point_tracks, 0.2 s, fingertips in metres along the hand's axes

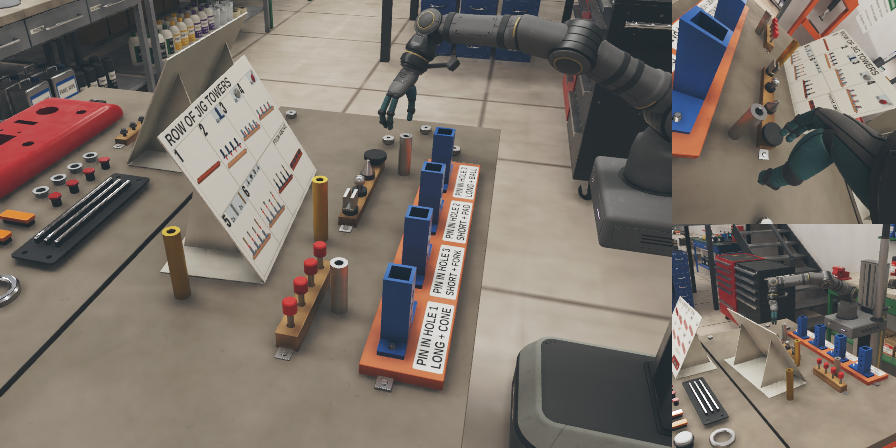R 145 -237 1356, 1 84 54, -75 36 -55, 55, tips 13 5 105, 18 73 106, 4 73 105. Base. Camera 1521, 0 -84 -54
0: (401.0, 67.6, 1.291)
1: (409.6, 114.9, 1.376)
2: (386.8, 123.7, 1.335)
3 thumb: (0.013, 0.005, 0.105)
4 index: (0.018, 0.073, 0.106)
5 middle: (0.004, 0.073, 0.105)
base: (0.000, 0.000, 0.000)

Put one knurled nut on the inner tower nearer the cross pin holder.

0: (394.9, 73.6, 1.359)
1: (404.5, 118.8, 1.442)
2: (379.7, 125.9, 1.407)
3 thumb: (0.013, 0.006, 0.105)
4 index: (0.018, 0.073, 0.105)
5 middle: (0.004, 0.074, 0.105)
